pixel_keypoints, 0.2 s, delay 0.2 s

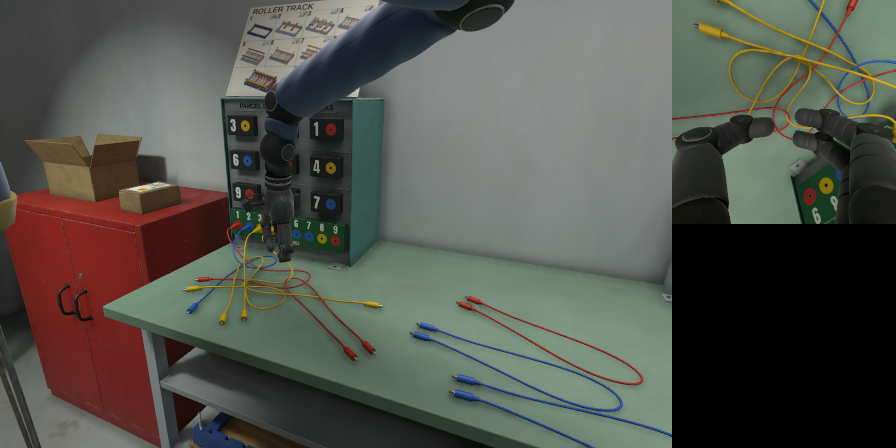R -140 72 958, -6 89 44, -39 -43 81, 22, tips 0 -23 159, 15 22 160, -15 22 160. Base. Camera 464, 1 -95 -31

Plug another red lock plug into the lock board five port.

R469505415468587400474574409t500500500i500501500m500500500
